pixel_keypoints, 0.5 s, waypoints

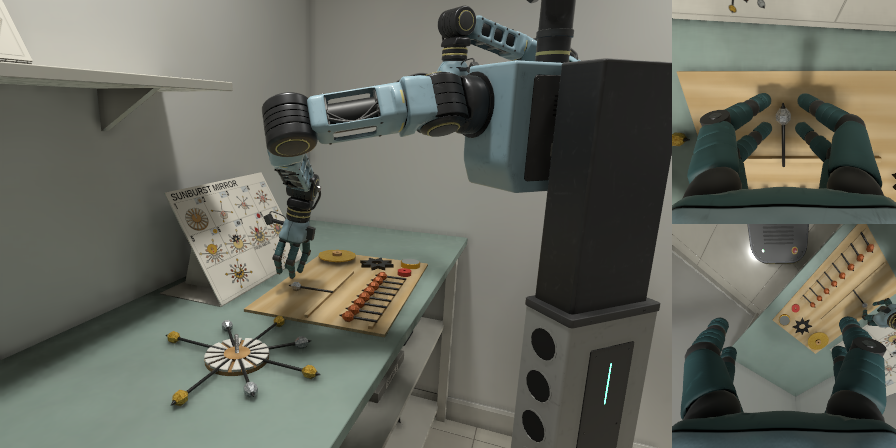R 283 -261 1167, -1 97 24, -93 8 -35, 112, tips 19 -66 131, 19 66 131, -19 66 131, -19 -66 131. L -117 114 1207, -17 94 29, 37 -22 90, 26, tips 18 22 131, 19 -21 131, -19 -22 131, -19 22 131. Base. Camera 464, 1 -97 -24

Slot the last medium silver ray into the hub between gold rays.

R616265500635341500590341500i500500500m500500500r500500500 L460520507457582504450589510t500495500i500504500m500504500r500495500 B500500500
